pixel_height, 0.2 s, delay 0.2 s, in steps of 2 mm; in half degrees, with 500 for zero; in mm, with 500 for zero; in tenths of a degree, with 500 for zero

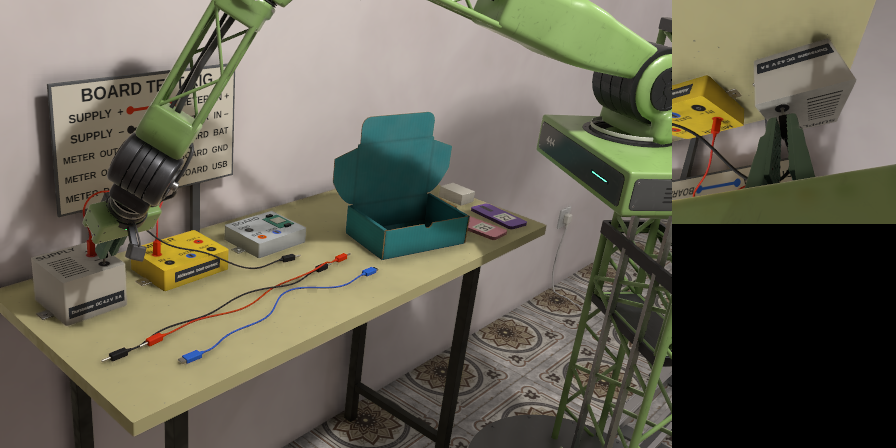R -361 597 1165, -41 82 39, -70 -1 -72, 10. Base. Camera 1502, 3 40 92, 100 -8 0

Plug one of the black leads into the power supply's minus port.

R104256450500500500490 B500500500
